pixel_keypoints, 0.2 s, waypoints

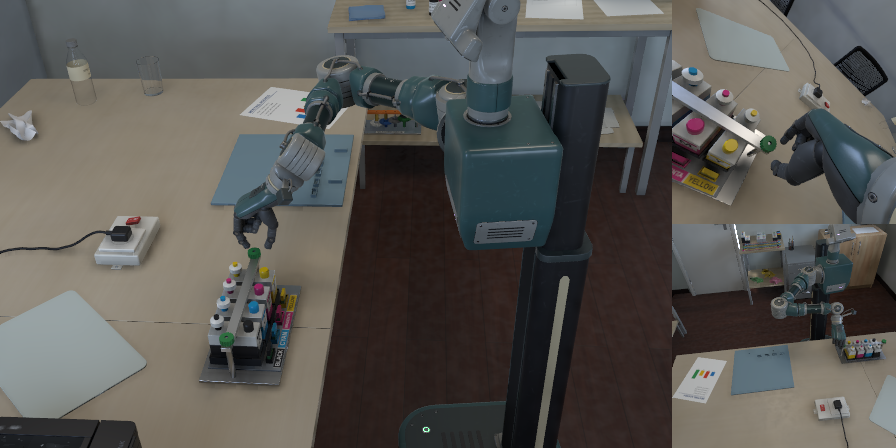R -162 39 1549, 5 82 57, -99 -2 11, 16, tips 15 25 124, 15 69 126, 6 43 74, -10 40 66, -21 39 60. Base. Camera 1768, -5 -82 -57

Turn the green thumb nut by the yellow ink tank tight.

R406459495420532496406531496t500500500i500500500m500500500r500500500l500500500
